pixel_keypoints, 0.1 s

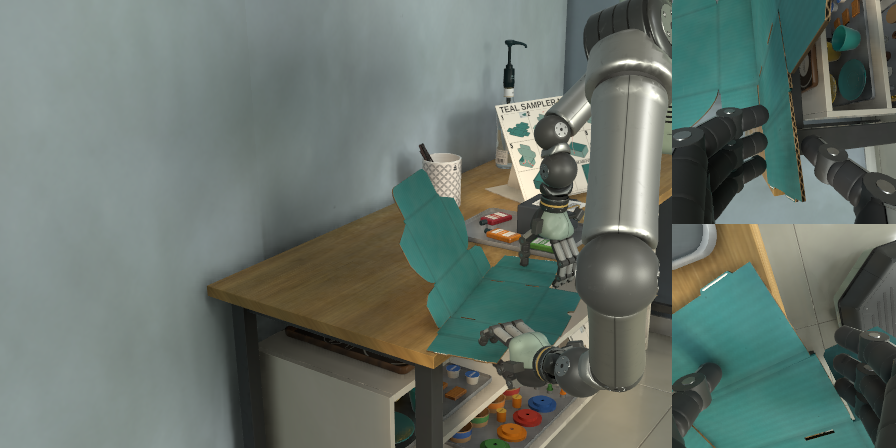R 461 101 1870, -2 92 39, 61 32 -72, 87, tips 0 -59 144, 23 47 147, 0 46 147, -23 48 146. L 291 228 1523, -37 0 93, 15 99 6, 26, tips 0 23 144, 23 -21 146, 0 -21 146, -23 -21 146. Base. Camera 1473, -4 -95 -32

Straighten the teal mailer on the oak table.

R712499504693566497724583504t500513501i500489500m500489500r500501500 L699702501660703500658672501t500496500i500504500m500504500r500504500 B500500500
